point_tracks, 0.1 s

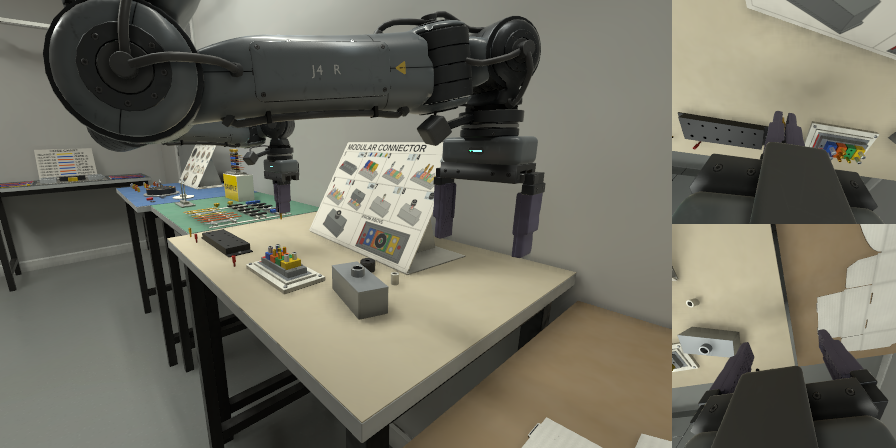R 184 15 430, 2 97 25, 62 18 -76, 94. L -137 -43 872, 2 97 26, 62 19 -76, 6. Base. Camera 280, -2 -97 -25
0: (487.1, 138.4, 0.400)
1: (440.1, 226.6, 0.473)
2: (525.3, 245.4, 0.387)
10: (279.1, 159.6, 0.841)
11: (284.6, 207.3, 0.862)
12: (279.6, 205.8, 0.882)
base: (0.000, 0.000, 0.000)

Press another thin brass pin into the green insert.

0: (487.0, 138.4, 0.400)
1: (440.0, 226.5, 0.474)
2: (525.1, 245.4, 0.387)
10: (280.0, 161.2, 0.790)
11: (285.3, 211.7, 0.812)
12: (281.1, 210.4, 0.828)
